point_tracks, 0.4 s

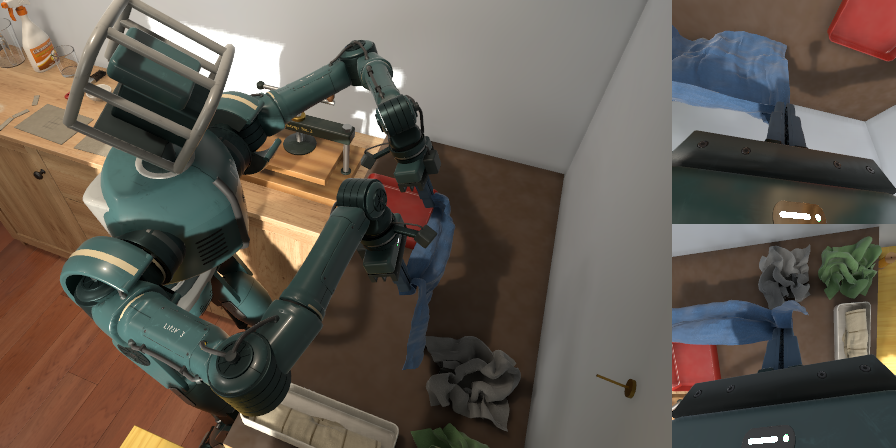R 121 104 897, 39 68 62, -24 72 -65, 3. L 191 -49 1031, 40 70 59, 32 -71 62, 2. Base. Camera 1017, 1 -66 -75
0: (380.3, 236.4, 0.823)
1: (404.1, 276.3, 0.904)
2: (402.2, 286.5, 0.889)
10: (410.3, 153.0, 0.960)
11: (429.5, 195.4, 1.038)
12: (427.2, 202.7, 1.024)
base: (0.000, 0.000, 0.000)

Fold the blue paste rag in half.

0: (388.1, 258.3, 0.823)
1: (404.0, 297.0, 0.909)
2: (401.9, 306.7, 0.895)
10: (417.1, 172.4, 0.960)
11: (429.4, 213.4, 1.045)
12: (427.1, 221.1, 1.031)
